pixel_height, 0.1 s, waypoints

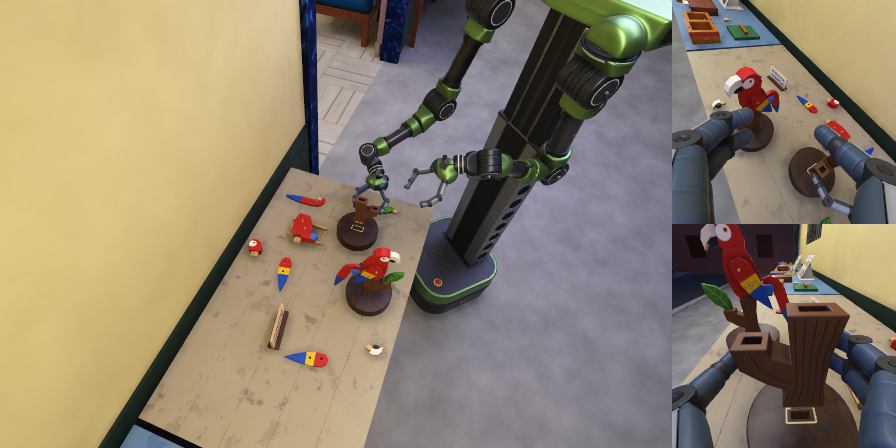R 149 1190 923, -34 18 -93, -94 -9 33, 81, tips 0 -50 145, 12 50 147, -12 47 147. L 279 969 805, -74 50 -45, -58 -13 81, 59, tips 0 39 145, 12 -38 147, -12 -38 147. Base. Camera 1366, 2 82 58, 100 -2 0

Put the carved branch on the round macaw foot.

R366210156502500500485t500512500i500490500m500489500 L416193396500500500499t500500500i500500500m500500500 B500500500
